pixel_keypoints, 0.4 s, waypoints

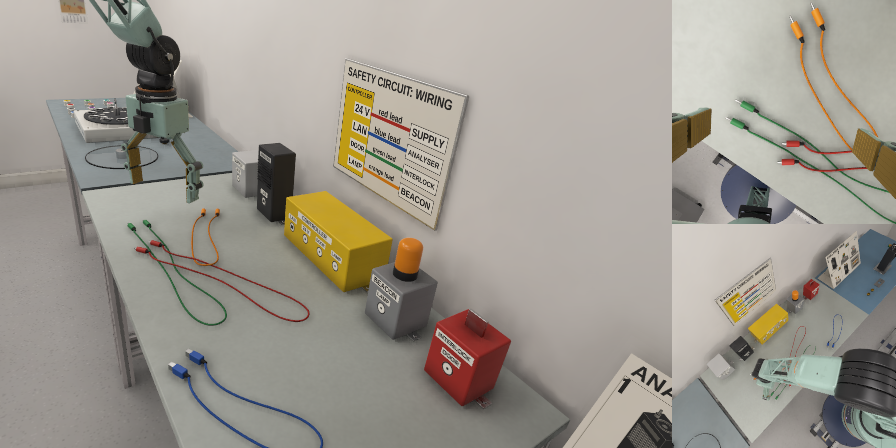R -444 -83 1155, -11 88 46, 90 29 -34, 176. Base. Camera 626, 11 -88 -46

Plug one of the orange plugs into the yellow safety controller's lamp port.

R334385521311440509363461533 B500500500
